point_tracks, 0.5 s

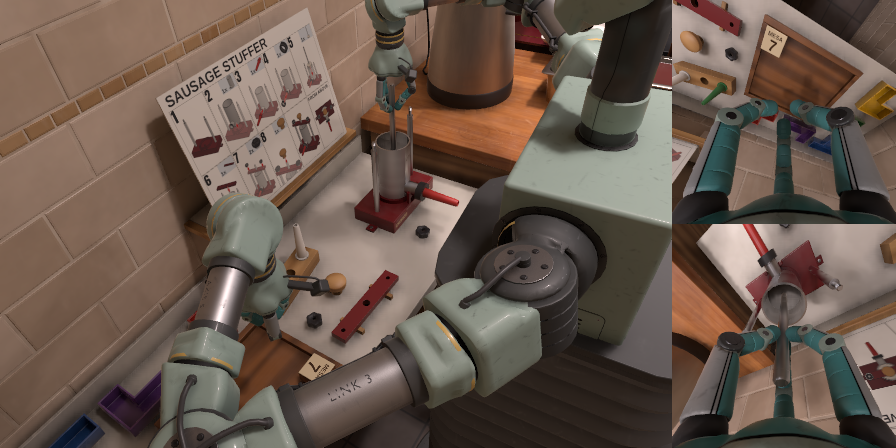R 127 -275 1198, 9 70 70, -99 -1 14, 7, tips 0 -13 146, 9 5 146, -9 5 147. L -107 154 832, 3 64 77, 36 71 -61, 17, tips 0 17 146, 14 -9 146, -14 -8 146. Base. Camera 921, -10 -73 -68
0: (389.2, 55.2, 1.114)
1: (396.2, 103.5, 1.196)
2: (384.5, 103.8, 1.200)
3: (0.000, -0.013, 0.146)
4: (0.009, 0.005, 0.146)
5: (-0.009, 0.005, 0.147)
10: (257.2, 277.4, 0.740)
11: (271.2, 329.0, 0.821)
12: (264.8, 310.0, 0.843)
13: (0.000, 0.017, 0.146)
14: (0.014, -0.009, 0.146)
15: (-0.014, -0.008, 0.146)
base: (0.000, 0.000, 0.000)

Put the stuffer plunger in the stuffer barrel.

0: (390.2, 82.4, 1.157)
1: (400.5, 127.2, 1.238)
2: (381.8, 127.5, 1.244)
3: (-0.001, 0.012, 0.131)
4: (-0.019, -0.012, 0.123)
5: (0.021, -0.017, 0.119)
10: (257.2, 277.6, 0.739)
11: (271.2, 329.1, 0.821)
12: (264.8, 310.1, 0.843)
13: (0.000, 0.016, 0.147)
14: (0.014, -0.008, 0.146)
15: (-0.014, -0.008, 0.147)
